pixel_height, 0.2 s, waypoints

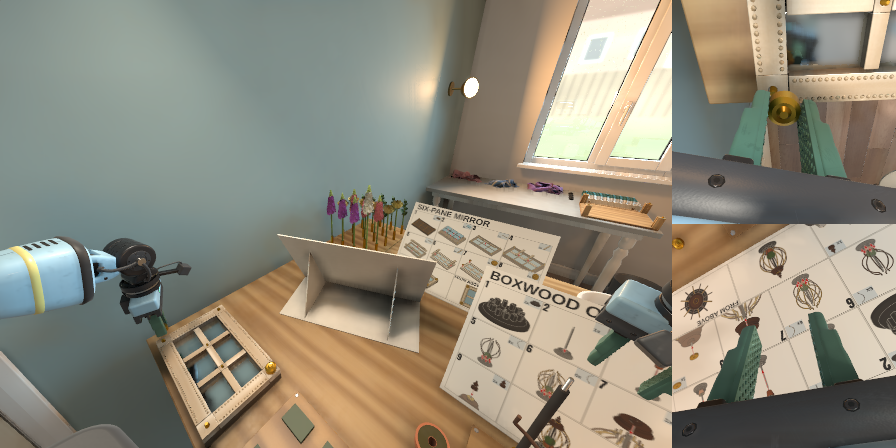R 384 313 195, 7 98 19, -57 -11 81, 39. L -439 485 415, 0 100 0, 54 0 -84, 24. Base. Head 26 26. Camera 568, 0 43 90, 100 0 0

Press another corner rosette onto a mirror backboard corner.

R622370255 L158328068500499500476 B500500500
